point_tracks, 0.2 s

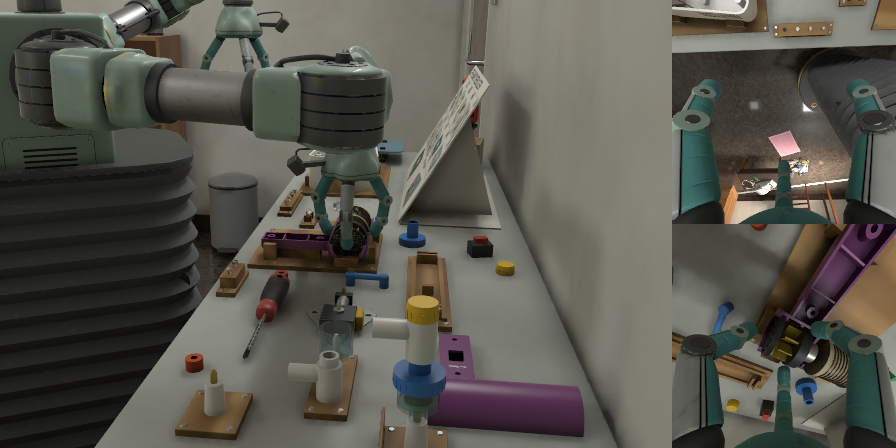R 22 11 1072, -1 95 33, 12 -32 94, 70, tips 0 -43 147, 37 21 147, -37 21 147. L -195 -288 1385, -1 95 31, 37 29 -88, 142, tips 0 82 147, 71 -41 147, -71 -41 147. Base. Camera 396, 1 -95 -31
0: (349.9, 155.7, 1.033)
1: (345.9, 239.7, 1.030)
2: (351.4, 220.9, 1.114)
3: (0.000, -0.043, 0.147)
4: (0.037, 0.021, 0.147)
5: (-0.037, 0.021, 0.147)
10: (237.5, 20.4, 1.348)
11: (249.7, 86.1, 1.313)
12: (230.4, 77.9, 1.456)
13: (0.000, 0.082, 0.147)
14: (0.071, -0.041, 0.147)
15: (-0.071, -0.041, 0.147)
base: (0.000, 0.000, 0.000)

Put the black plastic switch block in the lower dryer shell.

0: (349.9, 152.2, 1.032)
1: (345.9, 236.2, 1.029)
2: (351.4, 217.7, 1.113)
3: (0.000, -0.042, 0.147)
10: (237.5, 20.5, 1.348)
11: (249.7, 86.2, 1.313)
12: (230.5, 77.9, 1.456)
